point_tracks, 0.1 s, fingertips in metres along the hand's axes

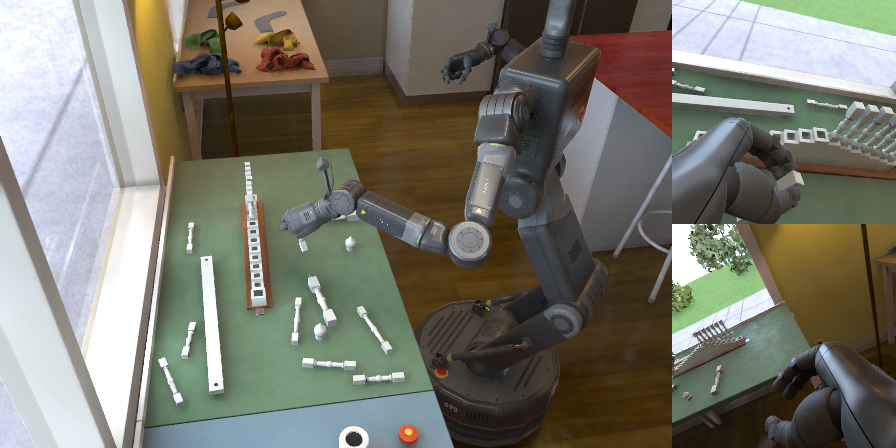R 400 -487 2034, -30 88 -36, -94 -21 28, 24, tips 15 27 124, 24 66 125, 6 66 125, -10 40 66, -22 39 59. L -111 -9 1595, -21 16 97, 90 -36 25, 10, tips 15 -34 124, 24 -59 126, 6 -59 125, -10 -42 56, -22 -42 51. Base. Camera 1893, 0 -80 -59
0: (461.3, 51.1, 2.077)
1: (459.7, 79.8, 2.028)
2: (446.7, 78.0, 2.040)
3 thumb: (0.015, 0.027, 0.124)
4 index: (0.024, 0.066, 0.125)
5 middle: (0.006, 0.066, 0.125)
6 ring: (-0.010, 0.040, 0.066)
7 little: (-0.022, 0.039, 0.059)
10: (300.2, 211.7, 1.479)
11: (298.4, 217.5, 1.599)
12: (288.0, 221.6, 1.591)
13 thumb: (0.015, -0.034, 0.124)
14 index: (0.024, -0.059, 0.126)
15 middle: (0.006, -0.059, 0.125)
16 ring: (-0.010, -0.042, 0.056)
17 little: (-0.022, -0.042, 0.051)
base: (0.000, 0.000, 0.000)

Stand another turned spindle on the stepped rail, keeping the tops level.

0: (461.3, 51.0, 2.077)
1: (459.7, 79.7, 2.028)
2: (446.7, 77.9, 2.040)
3 thumb: (0.016, 0.027, 0.124)
4 index: (0.024, 0.067, 0.125)
5 middle: (0.006, 0.067, 0.125)
7 little: (-0.021, 0.039, 0.058)
10: (287.6, 212.4, 1.474)
11: (284.7, 210.8, 1.593)
12: (277.5, 213.0, 1.589)
13 thumb: (0.017, -0.053, 0.117)
14 index: (0.022, -0.048, 0.122)
15 middle: (0.006, -0.050, 0.121)
16 ring: (-0.011, -0.042, 0.056)
